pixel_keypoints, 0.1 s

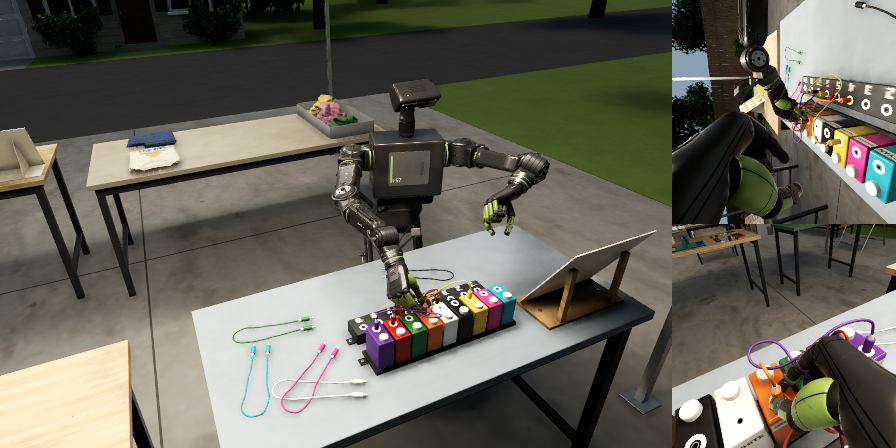R 240 230 1247, 65 75 13, -38 47 -80, 0, tips 15 39 124, 16 59 126, 7 45 63, -10 43 56, -22 42 51. L 468 20 1290, -2 96 -28, 100 0 -8, 13, tips 15 -27 124, 15 -67 125, 6 -44 74, -10 -40 66, -22 -39 60. Base. Camera 935, -4 -87 -49

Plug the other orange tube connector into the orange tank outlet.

R558574500586619500584625500t502522490i504476489m500500502r500500502l500499501 L658450500665509500658509500t500500500i500500500m500500500r500500500l500500499 B500500500
